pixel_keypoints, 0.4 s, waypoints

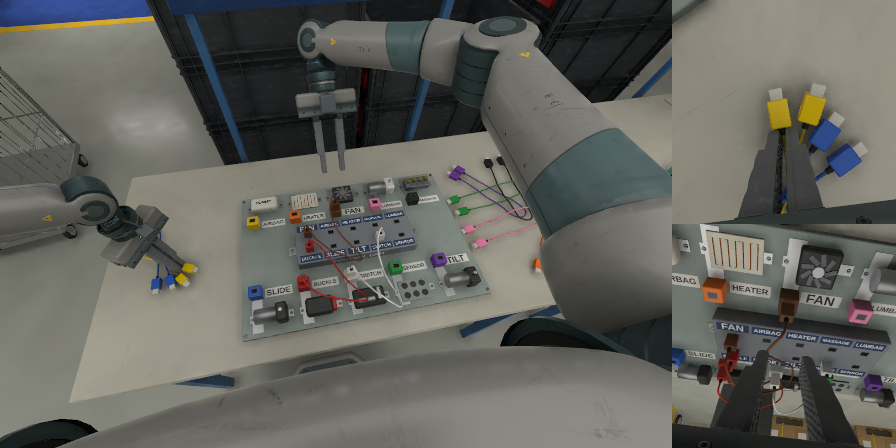R -7 -142 667, 11 91 41, 98 -16 10, 33. L -406 104 694, 13 56 82, -24 82 -52, 5. Base. Head -11 57. Camera 647, 0 -54 -84

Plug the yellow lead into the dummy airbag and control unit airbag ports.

L303509469336553476340543471 B500500500
